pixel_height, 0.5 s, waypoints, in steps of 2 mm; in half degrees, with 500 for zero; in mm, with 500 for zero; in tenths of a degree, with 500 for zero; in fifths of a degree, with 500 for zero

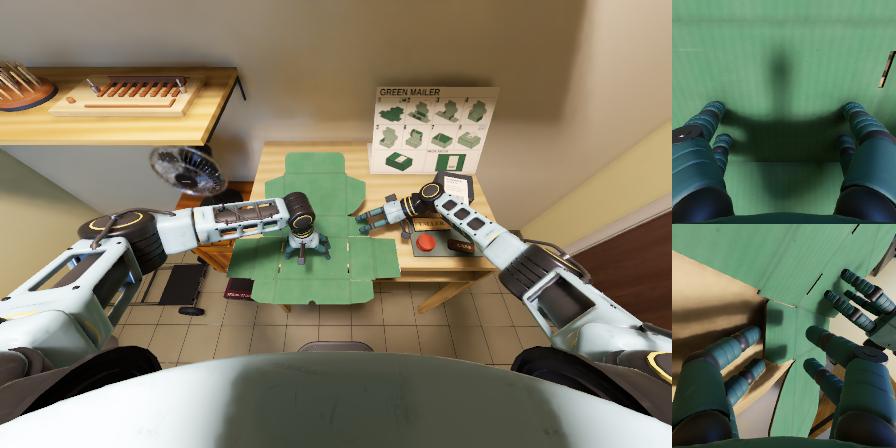R 94 620 395, -82 57 0, -47 -67 -57, 40, tips 19 -29 131, 19 28 131, -19 28 131, -19 -28 131. L -88 648 304, 0 100 0, -100 0 1, 110, tips 19 63 131, 19 -63 131, -19 -63 131, -19 64 131. Base. Head 0 58. Camera 1523, 0 85 53, 100 0 0

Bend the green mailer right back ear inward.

R349227473500500500505t500498501i500502501m500502501r500498501 L308251433499500500485t500493502i500504501m500500500r500497500 B500500500
